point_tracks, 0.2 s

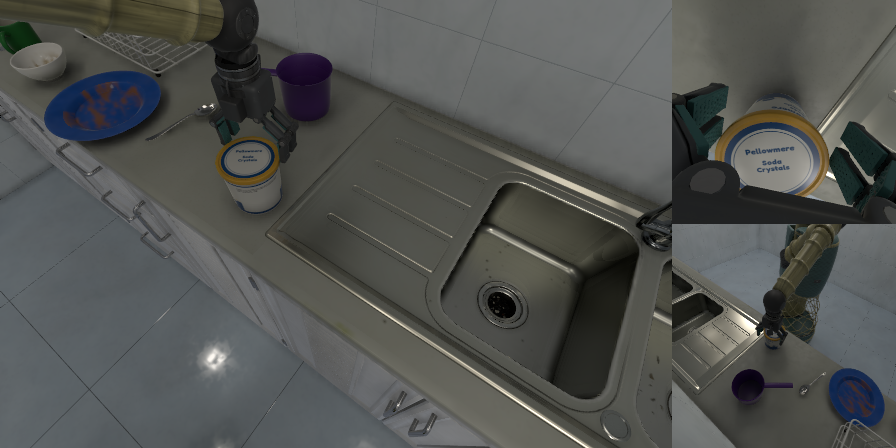R -145 -150 635, 1 54 84, 93 31 -20, 110. Camera 557, 0 -55 -84
0: (243.5, 88.2, 0.534)
1: (228.6, 135.3, 0.648)
2: (289.4, 153.1, 0.622)

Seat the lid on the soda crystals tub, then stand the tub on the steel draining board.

0: (243.6, 88.2, 0.535)
1: (228.3, 135.3, 0.649)
2: (289.9, 153.2, 0.622)
